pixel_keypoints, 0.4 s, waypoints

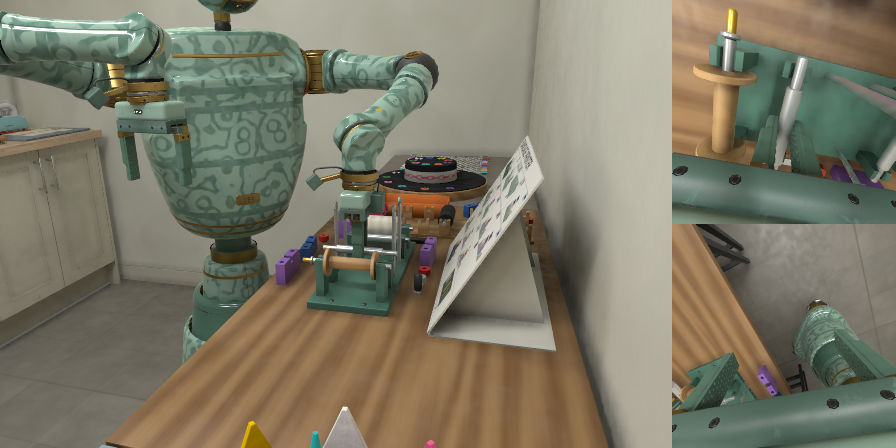R -298 -82 862, 3 95 30, -88 -12 45, 110. L 45 48 976, 2 95 30, 28 -29 92, 15. Base. Camera 424, -3 -95 -30

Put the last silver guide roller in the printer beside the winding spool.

R313317500 L522463508525549505521557510 B500500500
